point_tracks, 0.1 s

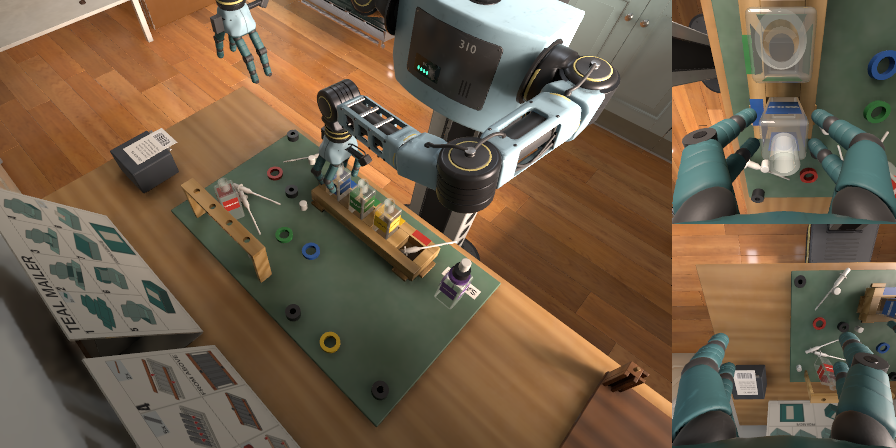R -214 -376 963, 0 56 83, 70 59 -40, 112, tips 19 -66 131, 19 66 131, -19 66 131, -19 -66 131. L 5 -115 995, 0 57 82, -72 57 -40, 56, tips 19 36 130, 19 -36 131, -19 -36 131, -19 36 131. Base. Camera 1659, 1 -56 -83
0: (231.8, 9.1, 0.864)
1: (225.3, 48.4, 0.990)
2: (260.4, 73.0, 0.937)
3: (0.019, -0.066, 0.131)
4: (0.019, 0.066, 0.131)
5: (-0.019, 0.066, 0.131)
6: (-0.019, -0.066, 0.131)
10: (337.7, 137.9, 0.896)
11: (325.6, 183.5, 0.979)
12: (348.4, 166.7, 1.010)
13: (0.019, 0.036, 0.130)
14: (0.019, -0.036, 0.131)
15: (-0.019, -0.036, 0.131)
16: (-0.019, 0.036, 0.131)
base: (0.000, 0.000, 0.000)

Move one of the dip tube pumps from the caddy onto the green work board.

0: (231.9, 9.1, 0.864)
1: (225.2, 48.4, 0.990)
2: (260.3, 73.1, 0.937)
10: (338.0, 134.2, 0.888)
11: (325.8, 180.6, 0.971)
12: (348.8, 163.8, 1.001)
